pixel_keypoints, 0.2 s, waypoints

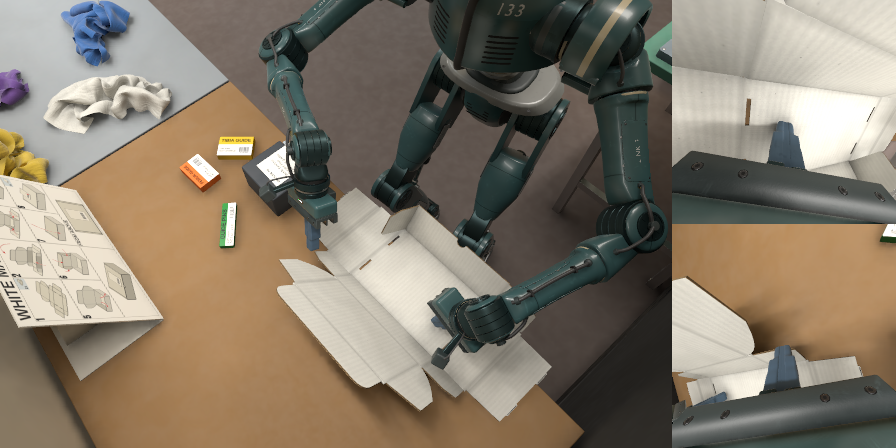R -46 38 1026, -1 83 56, -54 -47 70, 0. L 202 190 1006, -19 19 96, -60 -80 5, 0. Base. Camera 1001, -7 -48 -88

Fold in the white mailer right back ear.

R470472523472551519468543519 L627643510599637509605649509 B500500500
